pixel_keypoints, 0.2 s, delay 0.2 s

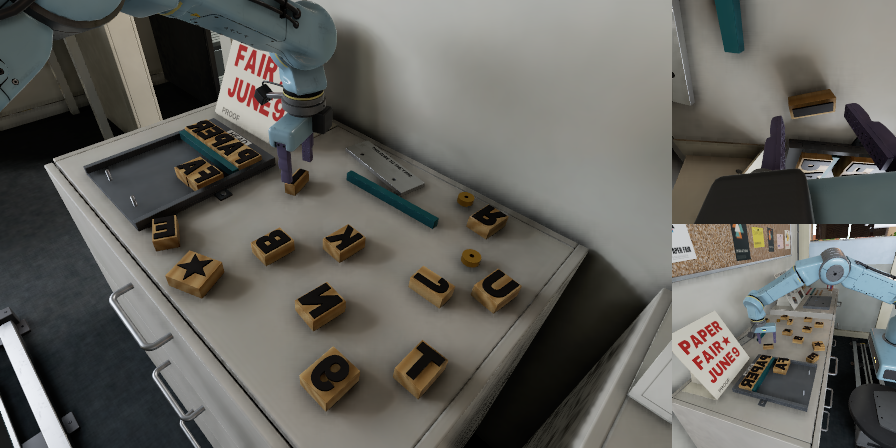R -52 -118 707, -2 74 67, -42 60 -68, 61. Base. Camera 434, 2 -74 -67

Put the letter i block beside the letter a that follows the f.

R466305505479387504457420504 B500500500
